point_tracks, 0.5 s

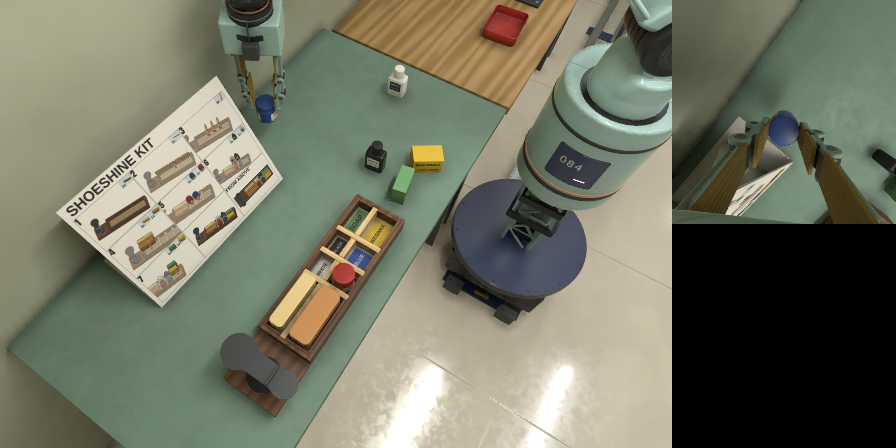R -171 -300 1125, -2 48 88, 100 5 0, 47. Camera 1814, 0 -48 -88
0: (257.3, 58.1, 1.020)
1: (249.6, 97.0, 1.125)
2: (277.6, 98.2, 1.125)

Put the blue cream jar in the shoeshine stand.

0: (282.5, 83.7, 0.944)
1: (275.6, 121.7, 1.052)
2: (300.1, 125.6, 1.046)
